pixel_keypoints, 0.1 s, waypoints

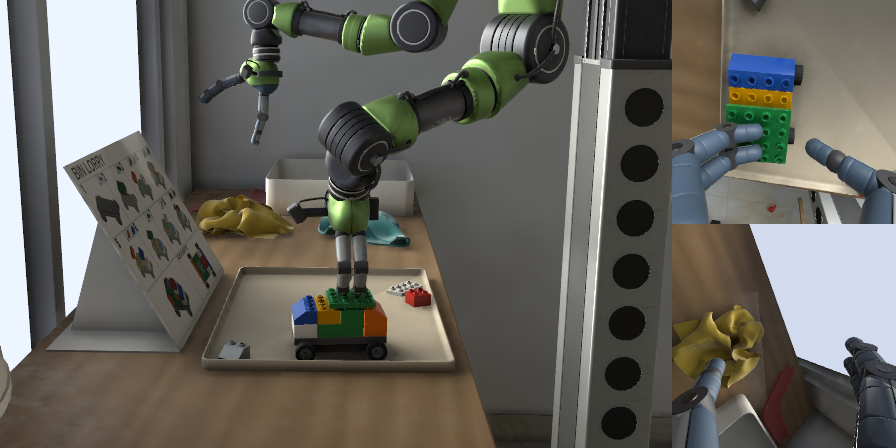R -231 -234 1968, -59 78 23, -77 -62 13, 126, tips 0 -75 146, 12 74 147, -12 74 147. L 17 93 1274, -1 98 21, -9 -21 97, 41, tips 0 29 130, 12 -28 130, -12 -28 130. Base. Camera 453, 1 -98 -22

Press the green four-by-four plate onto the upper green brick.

R426274500i500500500m500500500 L511486501508599502513618503t500499499i500501500m500501500 B501500500
